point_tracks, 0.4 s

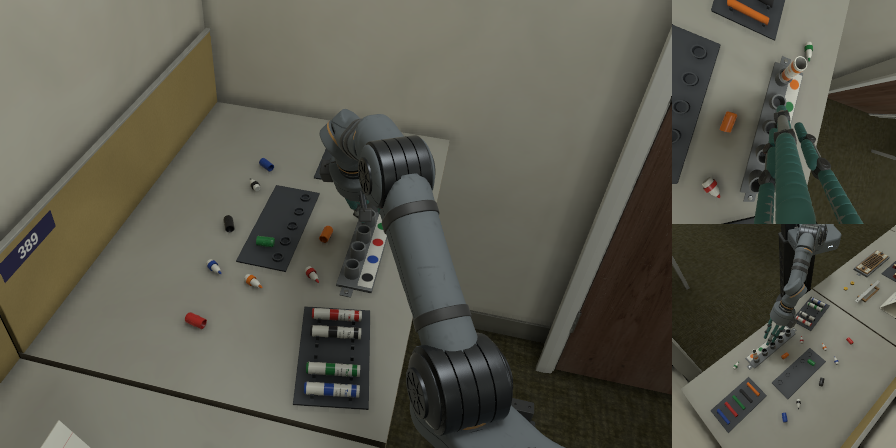R 71 -33 1349, 18 39 90, 63 -75 20, 34. Base. Camera 1705, 3 -75 -66
0: (360.5, 182.0, 1.240)
1: (360.7, 216.8, 1.343)
2: (376.3, 197.9, 1.354)
base: (0.000, 0.000, 0.000)

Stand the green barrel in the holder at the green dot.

0: (379.0, 206.0, 1.179)
1: (358.9, 250.1, 1.260)
2: (380.0, 240.7, 1.281)
